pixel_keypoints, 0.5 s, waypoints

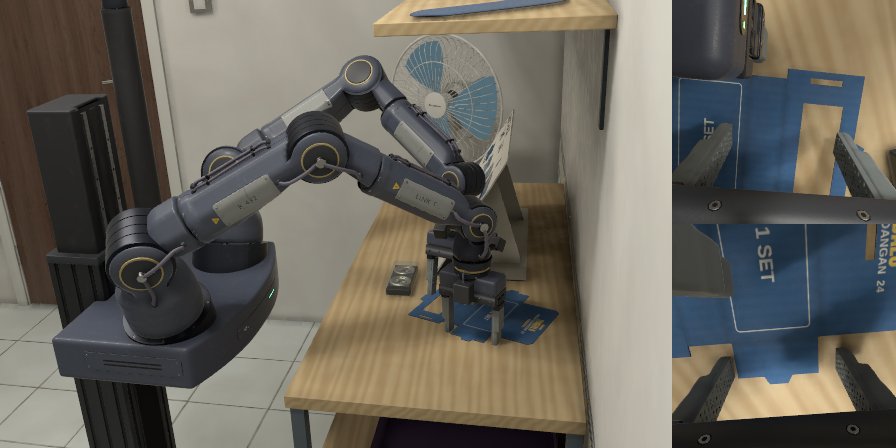R 251 197 1396, 7 93 37, 81 17 -56, 84. L 230 135 1483, -4 97 23, -82 -16 56, 84. Base. Camera 730, -7 -93 -37

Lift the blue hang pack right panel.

R634571500608647501661669499 L619513499 B500500500
